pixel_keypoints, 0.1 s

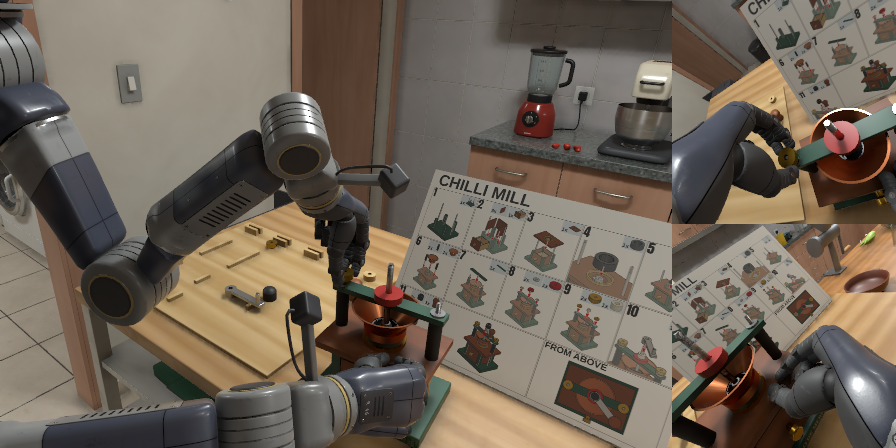R 71 175 614, 14 2 99, 99 9 -14, 0, tips 19 35 124, 17 55 124, 6 44 73, -10 40 64, -21 40 58. L 12 65 668, -3 92 39, -42 34 -84, 18, tips 14 -30 124, 24 -63 125, 6 -63 124, -10 -40 61, -21 -40 55. Base. Camera 1392, 3 -92 -40

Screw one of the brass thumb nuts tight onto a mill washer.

R553760510544713508564717508t497498500i498505502m500500500r500500500l500500500 L512445502506575511511563492t502490497i499502499m500501499r500500498l500500498
